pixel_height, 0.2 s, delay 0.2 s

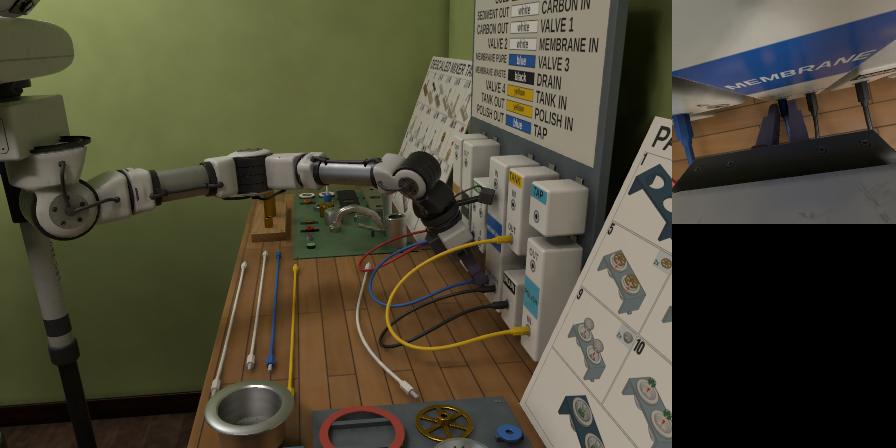R 241 421 947, 50 87 3, 7 0 -100, 13. Base. Camera 505, -1 31 95, 100 4 0

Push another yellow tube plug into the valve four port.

R472272090500500500512 B500500500
